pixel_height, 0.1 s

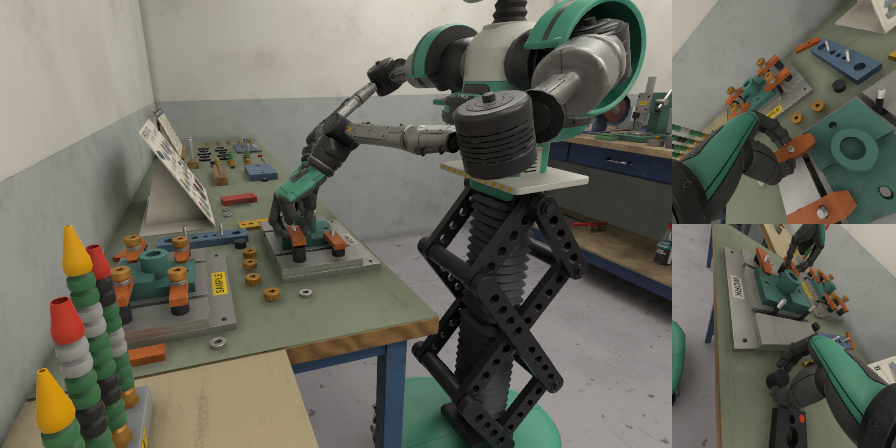R -82 351 1109, -2 100 -5, -34 -6 -94, 30, tips 15 24 125, 24 68 126, 6 70 125, -10 40 66, -22 39 60. L -88 295 799, 2 100 2, 96 -3 30, 21, tips 15 -30 124, 24 -66 125, 7 -66 125, -10 -43 56, -22 -42 50. Base. Camera 381, 0 33 94, 100 1 0

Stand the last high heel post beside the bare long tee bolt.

R308210028500500500493t501506498i500497499m500498499r500500499l501500499 L295232080500500500486t502486496i499509498m499507498r500500500l500500500 B500500500
